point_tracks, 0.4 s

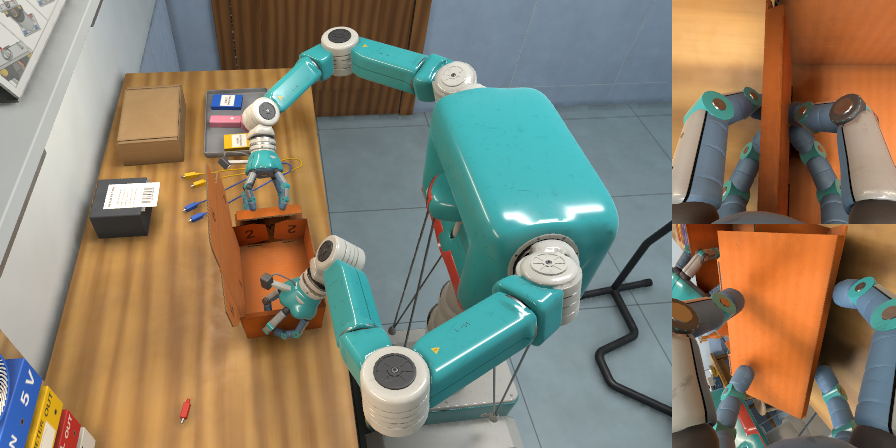R -155 -36 1204, 8 99 -13, 55 6 83, 74, tips 0 -43 123, 50 0 123, 0 44 123, -44 0 123. L -126 201 1061, -63 65 43, -69 -72 9, 10, tips 0 10 119, 15 0 119, 0 -14 118, -12 0 118. Base. Camera 958, 3 -66 -75
0: (262.3, 154.6, 1.220)
1: (251.3, 205.0, 1.165)
2: (278.9, 208.7, 1.243)
3: (0.000, -0.043, 0.123)
4: (0.050, 0.000, 0.123)
5: (0.000, 0.044, 0.123)
6: (-0.044, 0.000, 0.123)
10: (307.9, 288.7, 1.009)
11: (265.9, 319.4, 1.062)
12: (276.2, 330.7, 1.060)
13: (0.000, 0.010, 0.119)
14: (0.015, 0.000, 0.119)
15: (0.000, -0.014, 0.118)
16: (-0.012, 0.000, 0.118)
base: (0.000, 0.000, 0.000)

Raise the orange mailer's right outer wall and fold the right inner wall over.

0: (268.3, 155.0, 1.187)
1: (256.6, 208.9, 1.154)
2: (276.6, 210.1, 1.220)
3: (0.000, -0.032, 0.121)
4: (0.034, 0.000, 0.122)
5: (0.000, 0.028, 0.120)
6: (-0.028, 0.000, 0.120)
10: (308.7, 290.1, 1.015)
11: (267.8, 322.3, 1.066)
12: (274.6, 329.8, 1.065)
13: (0.002, -0.001, 0.113)
14: (-0.001, -0.004, 0.109)
15: (0.008, 0.004, 0.105)
16: (-0.009, -0.005, 0.117)
